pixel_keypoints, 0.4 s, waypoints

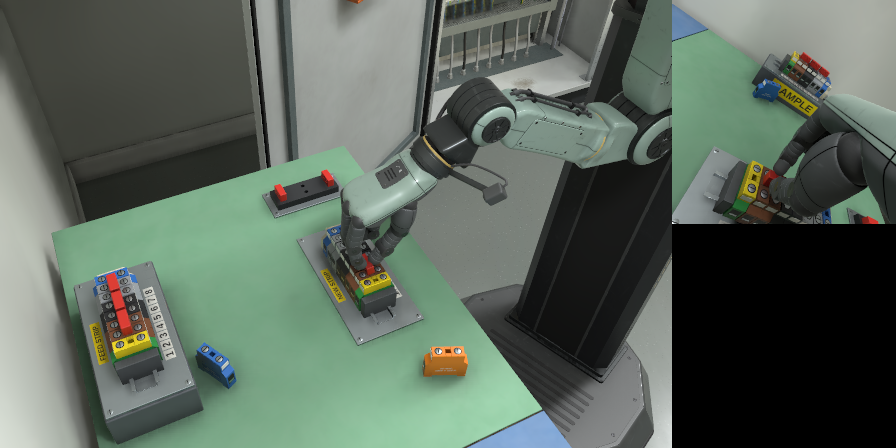R 47 49 940, -14 73 67, -94 11 -32, 0, tips 18 45 148, 23 68 149, 8 53 79, -13 50 70. Base. Camera 794, 0 -70 -72

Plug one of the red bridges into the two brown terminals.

R545456501538546502524549501t502508498i500492498m500500502r500500502 B500500500
